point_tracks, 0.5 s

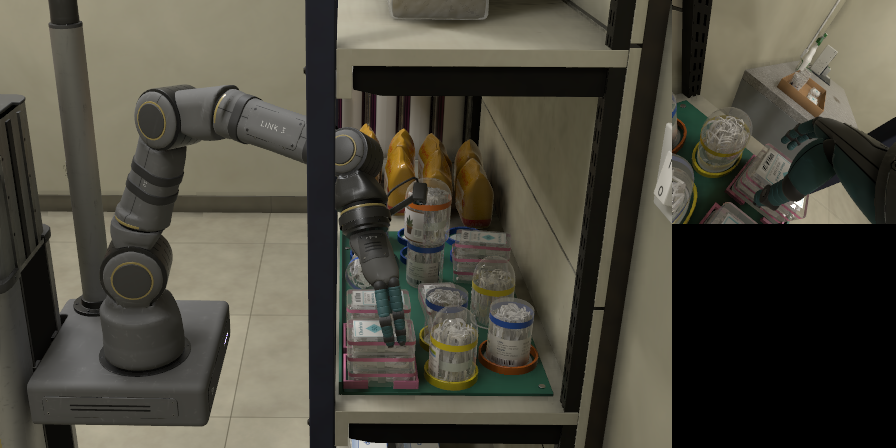R 73 121 1096, 20 90 38, 1 38 -92, 67, tips 12 -1 104, 18 79 105, 3 79 106. Base. Camera 631, 0 -92 -40
0: (376.0, 233.5, 1.051)
1: (391.1, 303.7, 1.137)
2: (396.2, 337.7, 1.056)
3: (0.012, -0.001, 0.104)
4: (0.018, 0.079, 0.105)
5: (0.003, 0.079, 0.106)
base: (0.000, 0.000, 0.000)

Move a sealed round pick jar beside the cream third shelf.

0: (452.5, 205.2, 1.071)
1: (467.8, 280.1, 1.149)
2: (491.8, 303.5, 1.064)
3: (0.012, -0.003, 0.104)
4: (0.017, 0.080, 0.105)
5: (0.003, 0.081, 0.105)
